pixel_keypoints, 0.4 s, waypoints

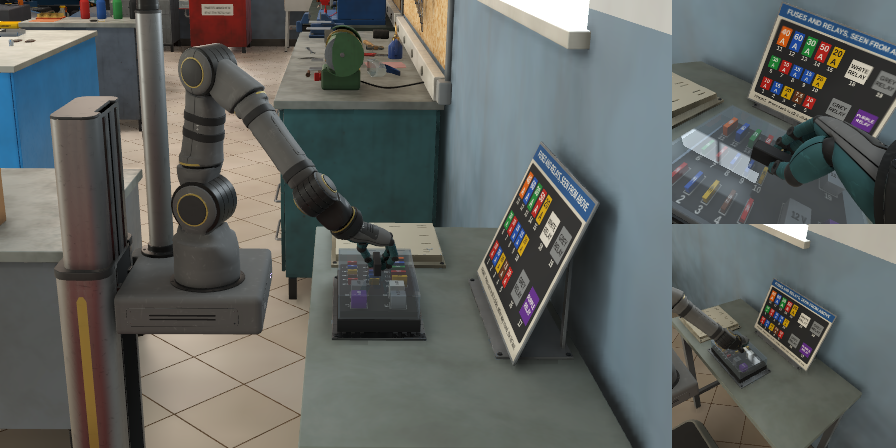R 78 75 1733, 5 72 69, 100 0 -7, 7, tips 13 29 104, 22 49 105, 6 50 105. Base. Camera 681, 1 -95 -31

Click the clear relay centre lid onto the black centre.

R538487499534555499545555500t502520492i497490496m499490495 B500500500
